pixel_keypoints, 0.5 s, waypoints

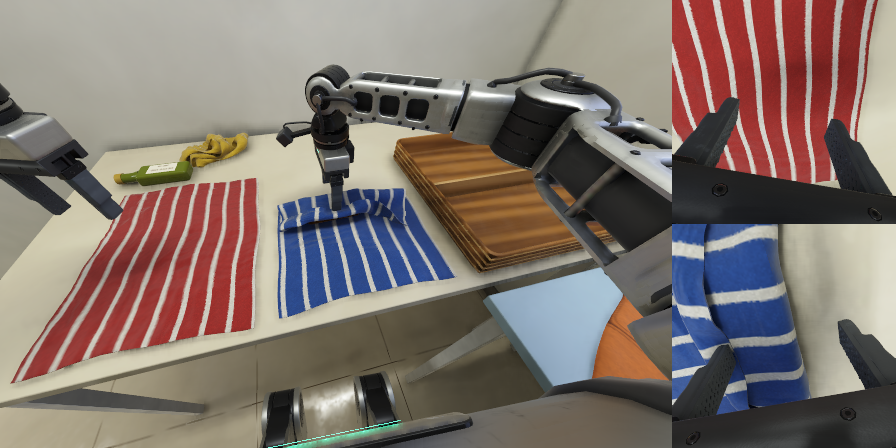R -11 -76 516, 0 66 75, -24 -73 64, 88. L -361 -24 319, 0 66 75, -99 -8 7, 74. Base. Head -9 49. Camera 385, 0 -66 -75

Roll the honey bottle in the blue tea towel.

R494388526501483518489436524 L152348502 B500500500
